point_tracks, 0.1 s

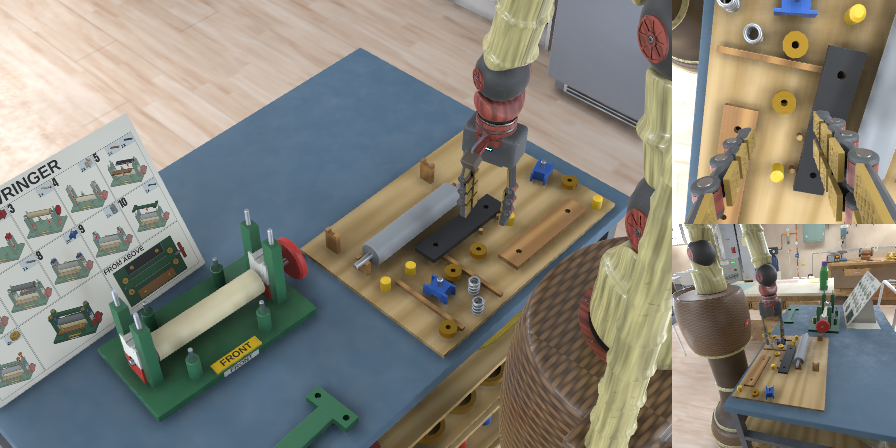R 255 -29 1603, 3 70 71, -85 -36 39, 52. Base. Camera 2110, -4 -70 -71
0: (491.9, 152.4, 1.518)
1: (505.2, 213.5, 1.589)
2: (466.4, 198.6, 1.617)
base: (0.000, 0.000, 0.000)

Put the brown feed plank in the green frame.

0: (524.2, 156.5, 1.540)
1: (534.6, 218.1, 1.609)
2: (499.0, 199.6, 1.643)
